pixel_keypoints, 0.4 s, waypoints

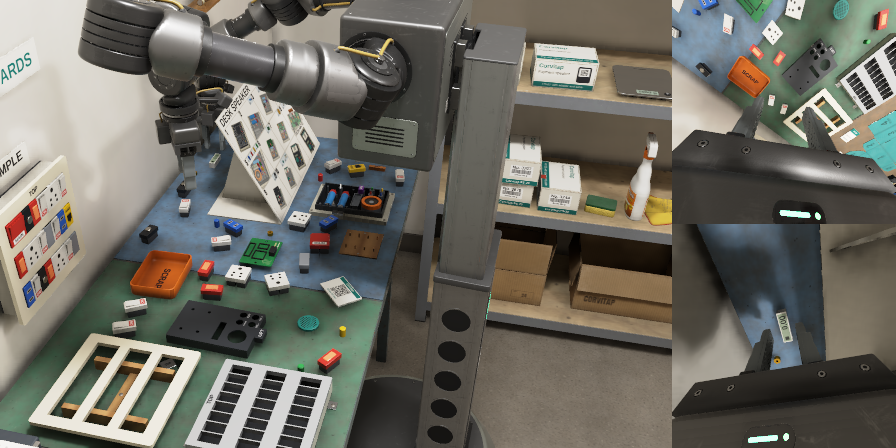R -332 -219 2066, -2 83 56, 98 13 -16, 32. L -278 -92 1406, -2 83 56, 33 53 -78, 55. Base. Camera 1045, 2 -83 -56

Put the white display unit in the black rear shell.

R377338508372395508387397508 L345338500 B500500500
